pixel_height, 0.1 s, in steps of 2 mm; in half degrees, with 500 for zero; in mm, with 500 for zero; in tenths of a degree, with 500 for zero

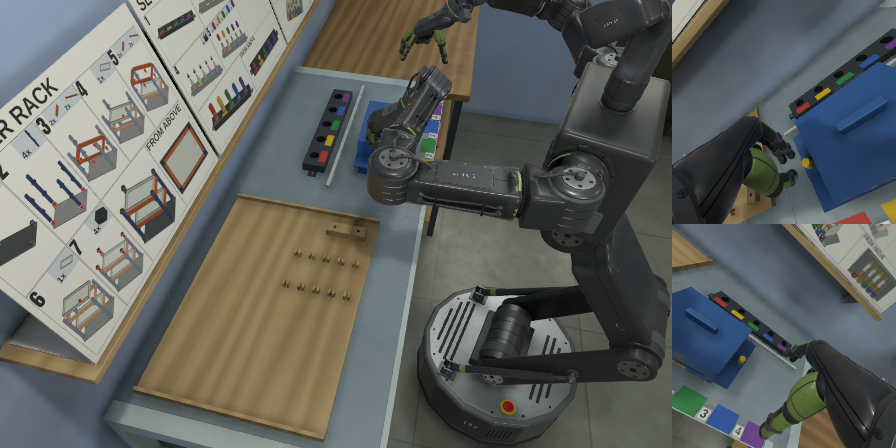R 250 736 1276, 0 100 -1, -98 0 22, 96, tips 15 -12 123, 24 106 124, 7 106 125, -10 41 66, -22 39 60. L 120 813 985, 2 100 0, 98 -2 -20, 13, tips 15 -25 124, 24 -53 126, 6 -53 126, -10 -40 66, -22 -39 59. Base. Camera 1778, 0 75 66, 100 0 0

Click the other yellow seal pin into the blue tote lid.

R423057521500500500500t500500499i500499500m500499500r500500499l500500500 L382148471501501500487t502480495i498508496m499507495r500500498l501500498 B500500500
